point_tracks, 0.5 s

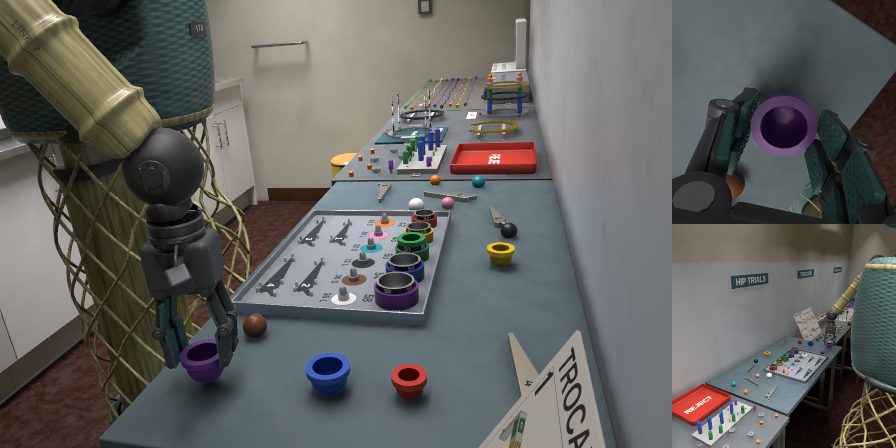R -169 152 694, 10 93 36, -99 6 10, 54. Base. Camera 431, -9 -93 -35
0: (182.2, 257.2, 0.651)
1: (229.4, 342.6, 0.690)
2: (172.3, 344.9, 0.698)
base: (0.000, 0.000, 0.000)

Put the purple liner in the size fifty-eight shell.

0: (240.3, 200.9, 0.674)
1: (279.1, 287.0, 0.713)
2: (230.5, 289.4, 0.720)
